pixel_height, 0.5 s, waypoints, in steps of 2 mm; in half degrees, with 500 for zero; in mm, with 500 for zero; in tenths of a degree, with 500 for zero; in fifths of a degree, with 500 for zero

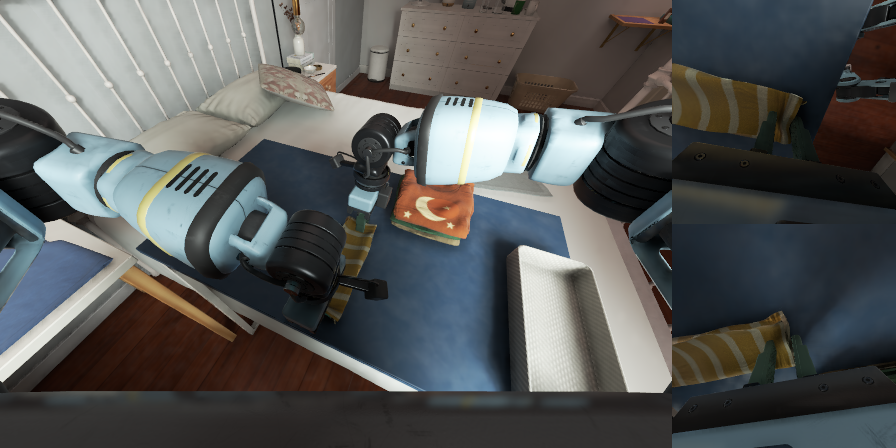R 64 417 337, -3 100 -5, 42 5 90, 24. L -26 417 139, 2 100 6, -41 6 -91, 21. Base. Head 0 52. Camera 1231, 0 78 62, 100 0 0

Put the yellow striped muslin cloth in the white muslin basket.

R361223406500500499494 L322303406500499501494 B500500500
